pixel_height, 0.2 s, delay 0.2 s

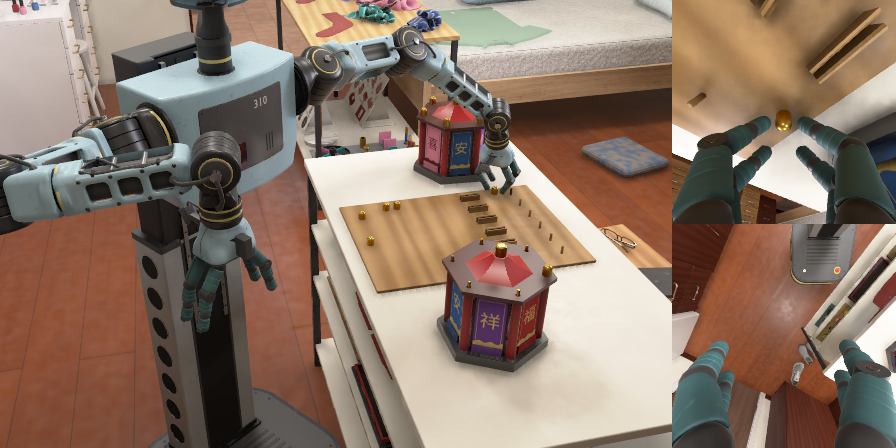R -165 665 903, 0 100 0, 68 0 74, 112, tips 19 -66 131, 19 66 131, -19 66 131, -19 -66 131. L 415 948 1782, 14 97 22, -84 0 55, 26, tips 18 21 131, 19 -21 131, -19 -22 131, -19 22 131. Base. Camera 979, -1 51 86, 100 1 0

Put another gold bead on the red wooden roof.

R229296314500500500500 L497183029500500500474t500491500i500509500m500510500r500490500 B500500500
